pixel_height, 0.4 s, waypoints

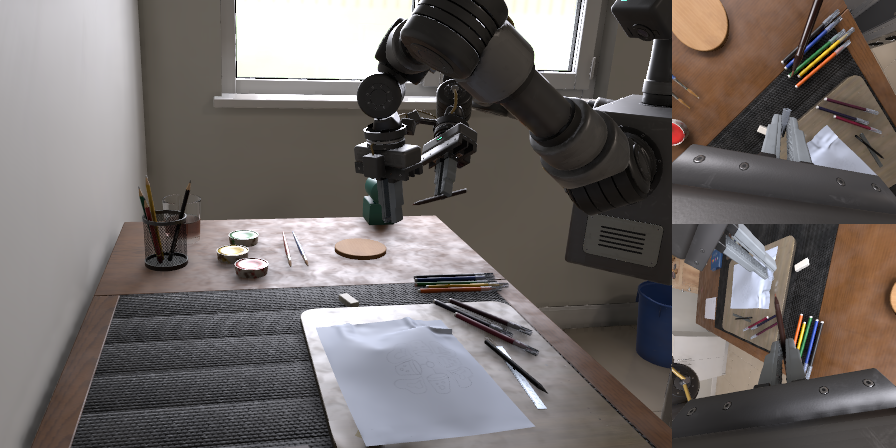R 212 301 1167, -16 70 -70, -52 55 66, 7. L 108 318 1060, 15 99 5, 70 -7 -71, 9. Camera 469, 1 31 95, 100 -4 0

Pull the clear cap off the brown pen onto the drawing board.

R427217111526511517493 L379249110499449506491
